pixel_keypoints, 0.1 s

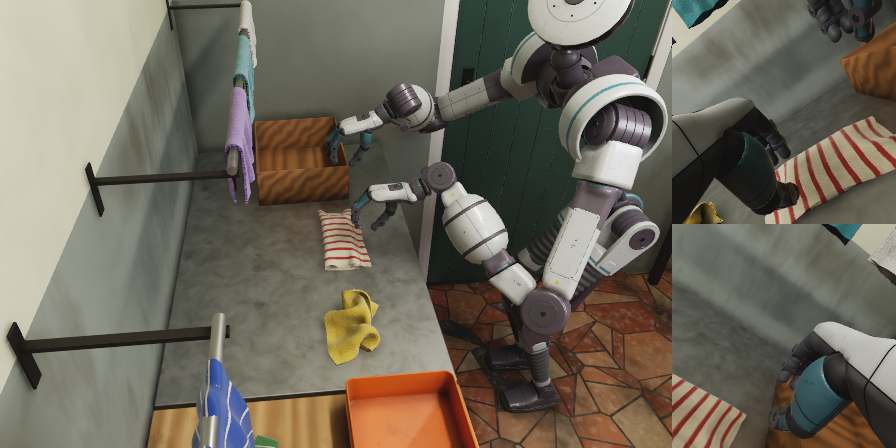R 24 -199 1773, -30 78 55, -95 -19 -25, 36, tips 22 30 153, 30 86 155, 6 86 155. L 90 -6 1695, -43 75 50, 89 29 34, 37, tips 21 -29 153, 30 -87 155, 6 -87 154. Base. Camera 1913, -1 -80 -60

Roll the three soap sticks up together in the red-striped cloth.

R514338495511394495493388495t500500500i500500500m500500500 L548442511538494511519483510t500500500i500500500m500500500 B500500500
